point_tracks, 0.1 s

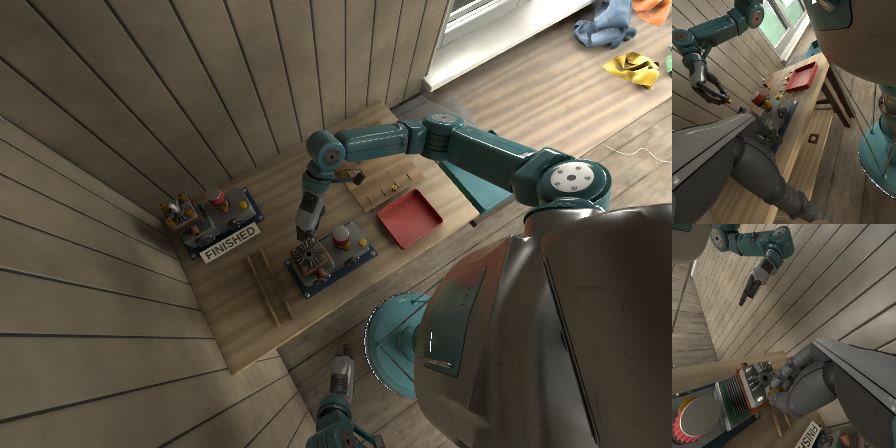R -60 17 797, -2 42 91, -45 81 -38, 4, tips 15 35 124, 24 51 125, 7 57 125. L 19 349 744, 3 35 94, -5 94 -35, 64, tips 15 7 124, 15 -100 125, 7 -44 75. Base. Camera 993, -3 -35 -94
0: (308.6, 207.7, 0.688)
1: (313.7, 225.8, 0.802)
2: (309.1, 233.6, 0.792)
3: (0.015, 0.035, 0.124)
4: (0.024, 0.051, 0.125)
5: (0.007, 0.057, 0.125)
10: (342.8, 376.0, 0.632)
11: (342.2, 390.5, 0.730)
12: (343.8, 351.4, 0.759)
13: (0.015, 0.007, 0.124)
14: (0.015, -0.100, 0.125)
15: (0.007, -0.044, 0.075)
base: (0.000, 0.000, 0.000)

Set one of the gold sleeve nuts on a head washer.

0: (299.1, 225.1, 0.654)
1: (305.5, 242.3, 0.766)
2: (303.7, 249.9, 0.758)
3: (0.015, 0.048, 0.119)
4: (0.022, 0.047, 0.123)
5: (0.006, 0.048, 0.121)
10: (342.7, 376.1, 0.632)
11: (342.2, 390.7, 0.730)
12: (343.8, 351.4, 0.759)
14: (0.015, -0.101, 0.125)
